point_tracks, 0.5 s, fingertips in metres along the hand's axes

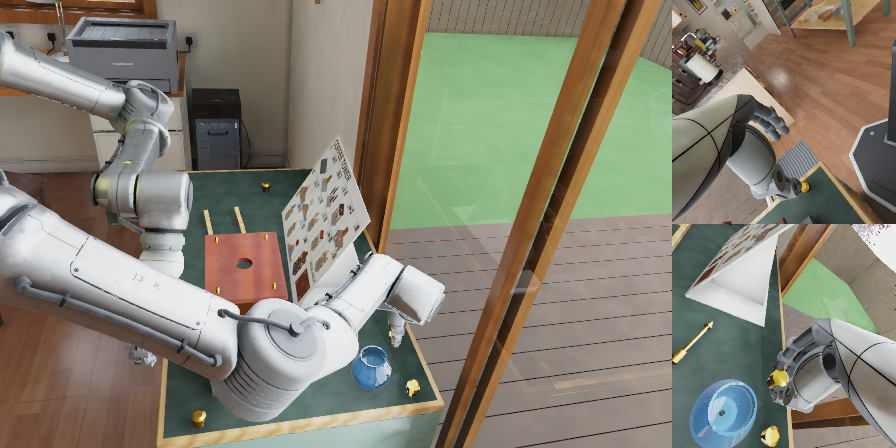R 123 224 1031, -7 82 57, 20 -54 81, 19, tips 15 31 134, 26 66 135, 6 65 136, -11 45 62. L -299 182 819, -10 81 58, -3 -58 81, 66, tips 12 -10 134, 26 -92 135, 7 -92 135, -11 -43 71. Base. Camera 866, 9 -82 -57
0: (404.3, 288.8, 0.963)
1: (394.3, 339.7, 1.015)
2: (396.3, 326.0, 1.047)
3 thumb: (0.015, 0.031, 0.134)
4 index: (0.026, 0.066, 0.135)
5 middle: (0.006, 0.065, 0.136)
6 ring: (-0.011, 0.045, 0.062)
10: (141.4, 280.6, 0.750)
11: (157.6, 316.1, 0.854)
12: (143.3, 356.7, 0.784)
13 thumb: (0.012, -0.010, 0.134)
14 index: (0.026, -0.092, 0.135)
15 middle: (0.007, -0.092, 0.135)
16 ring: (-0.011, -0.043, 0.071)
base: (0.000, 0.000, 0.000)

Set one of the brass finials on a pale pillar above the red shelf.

0: (361.0, 244.2, 0.875)
1: (354.9, 299.6, 0.934)
2: (353.0, 290.8, 0.953)
3 thumb: (0.016, 0.049, 0.129)
4 index: (0.024, 0.057, 0.132)
5 middle: (0.006, 0.056, 0.131)
6 ring: (-0.011, 0.047, 0.060)
10: (166.8, 336.0, 0.782)
11: (162.0, 368.8, 0.875)
12: (186.3, 402.6, 0.825)
13 thumb: (0.012, -0.009, 0.134)
16 ring: (-0.011, -0.043, 0.070)
